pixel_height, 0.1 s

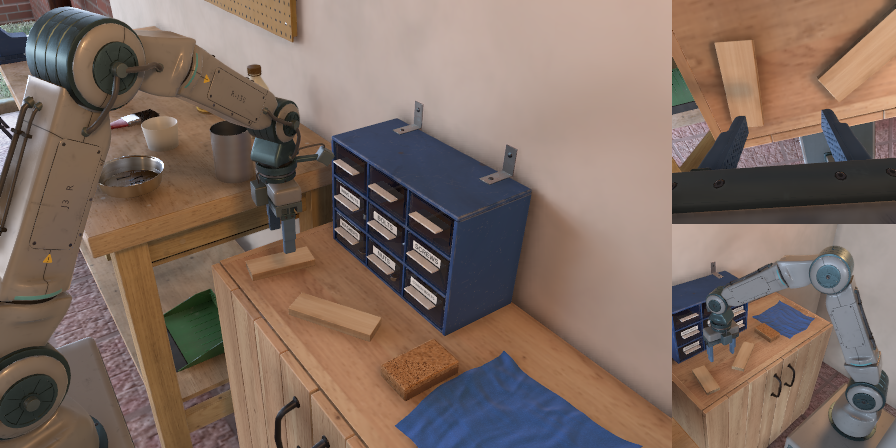R -106 598 901, 0 100 0, 40 0 -92, 72. Camera 716, -1 54 84, 100 1 0

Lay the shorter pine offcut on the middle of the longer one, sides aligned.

R271235091500502499500
